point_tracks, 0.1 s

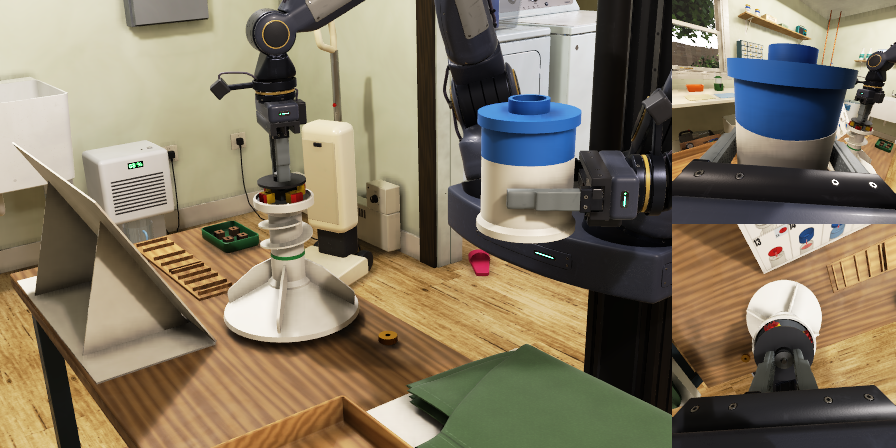R -89 -85 1299, 5 94 34, -29 -31 91, 23. L 201 -45 888, -98 -1 17, 17 -34 93, 98. Base. Camera 1356, -5 -94 -34
0: (274.7, 97.7, 1.259)
1: (283.3, 174.1, 1.279)
2: (277.3, 167.5, 1.318)
10: (627.9, 182.5, 0.867)
11: (513.0, 168.2, 0.943)
12: (517.6, 199.2, 0.834)
base: (0.000, 0.000, 0.000)

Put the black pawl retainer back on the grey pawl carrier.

0: (275.3, 100.5, 1.261)
1: (282.2, 174.9, 1.292)
2: (279.4, 171.8, 1.310)
10: (627.8, 182.3, 0.867)
11: (513.0, 169.0, 0.938)
12: (517.2, 197.4, 0.838)
